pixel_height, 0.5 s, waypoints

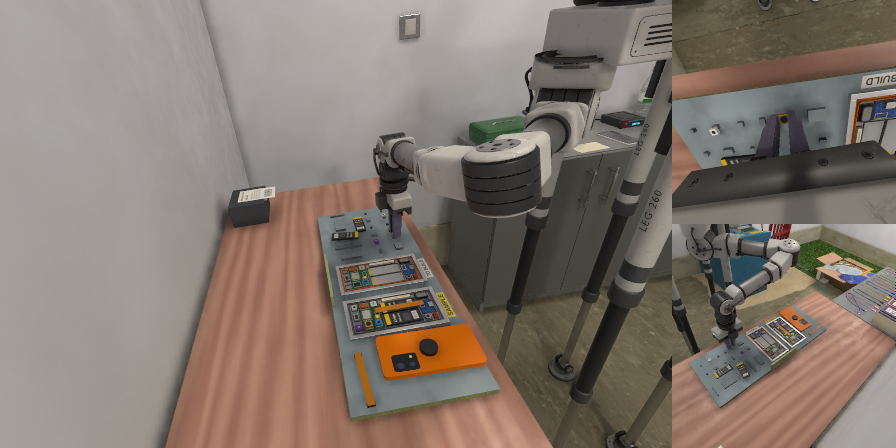R 101 510 762, 0 100 0, 21 0 -98, 13. Base. Camera 544, -6 53 85, 99 11 0

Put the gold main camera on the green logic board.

R391228051500501500496 B499500500
